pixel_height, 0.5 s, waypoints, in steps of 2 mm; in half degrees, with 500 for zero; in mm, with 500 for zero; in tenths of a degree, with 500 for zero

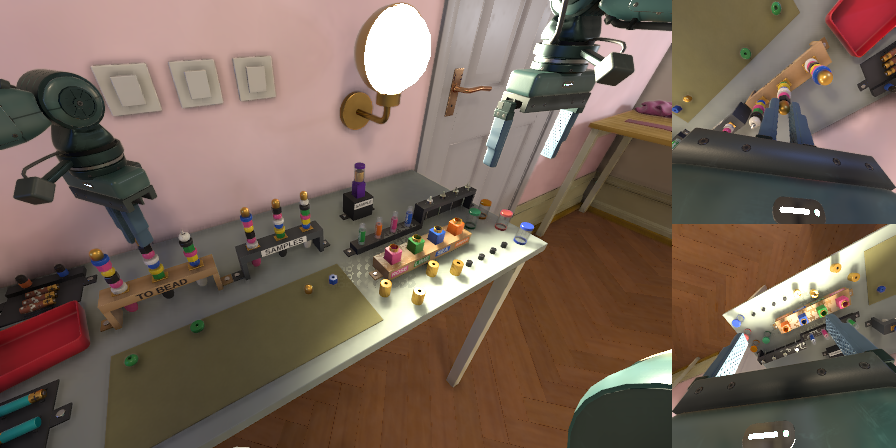R 303 177 436, 0 100 0, -96 0 -30, 110. L -323 286 357, 1 100 1, -93 0 36, 16. Base. Camera 1209, 0 59 81, 100 0 0

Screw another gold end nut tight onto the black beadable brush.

R521153516 L138236460500630501485 B500500500
